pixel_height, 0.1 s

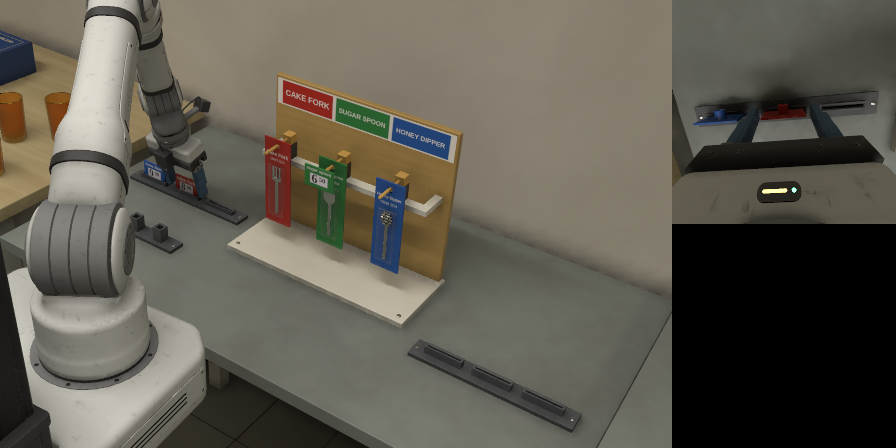R -257 899 1489, 14 97 21, 83 0 -56, 73. Camera 933, 3 55 83, 100 -5 0

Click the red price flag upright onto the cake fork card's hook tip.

R186183034500500500460
